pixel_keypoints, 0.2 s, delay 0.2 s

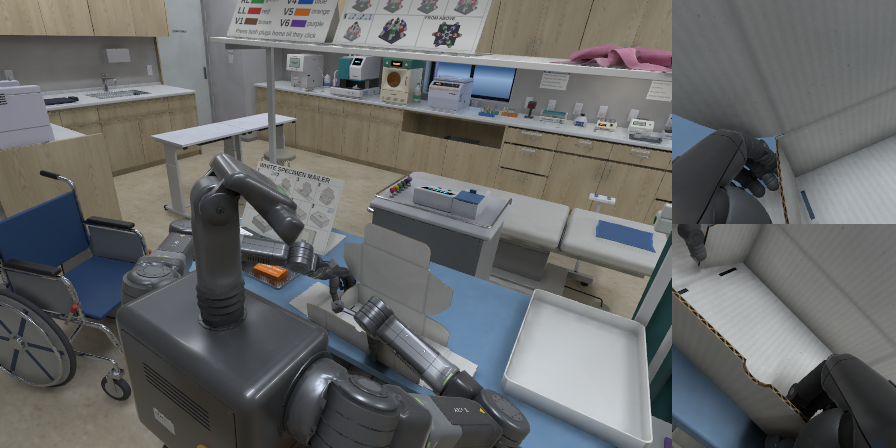R 109 345 1040, -7 91 41, 48 -33 81, 0, tips 16 36 123, 22 49 125, 4 47 123, -11 45 120, -28 49 110. L 30 228 1199, 28 91 29, -62 40 -67, 53, tips 15 -14 125, 19 -84 125, 4 -79 126, -12 -80 122, -27 -81 110. Base. Camera 788, 4 -89 -45

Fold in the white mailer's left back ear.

R544640503537697502540691502t504533483i497483491m500495497r500500500l500500500 L518577476522636488532615487t500500500i503508500r500500500l500501500 B500500500
